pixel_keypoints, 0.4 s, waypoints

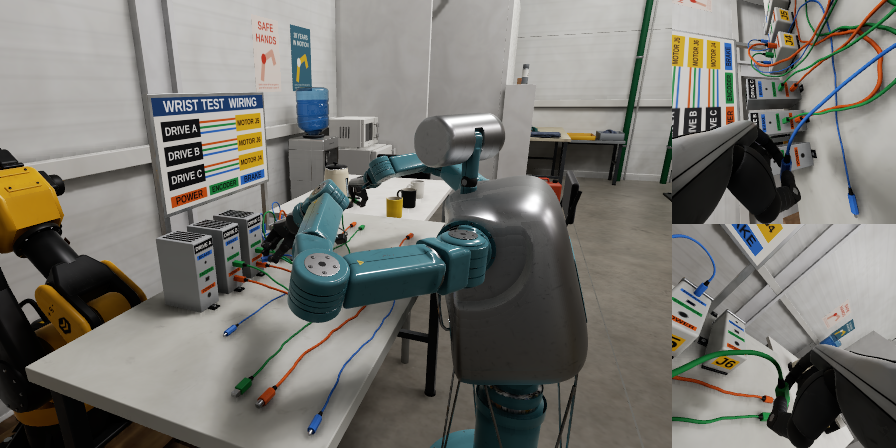R 75 -73 1534, -3 79 62, -49 -55 68, 4, tips 18 33 106, 18 60 108, 6 45 63. L -167 87 1005, -59 80 -9, 46 24 -86, 2, tips 19 -35 106, 18 -59 109, 6 -45 63. Base. Camera 530, -2 -95 -30

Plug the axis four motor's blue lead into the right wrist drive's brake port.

R518422464512469462510466459t499507497i501491495m500500500 L470469527439527545438524539t502482489i504519488m500500500 B500500500
